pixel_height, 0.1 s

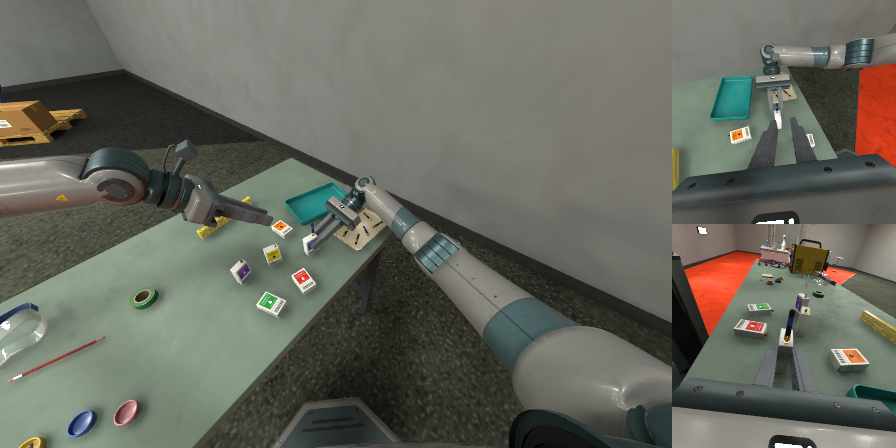R -78 567 472, -71 41 -58, -63 0 77, 21. L -174 374 392, 64 68 36, 59 -12 -80, 24. Camera 611, 0 71 70, 100 0 0

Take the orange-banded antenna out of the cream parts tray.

R311242040500500500480 L263216237
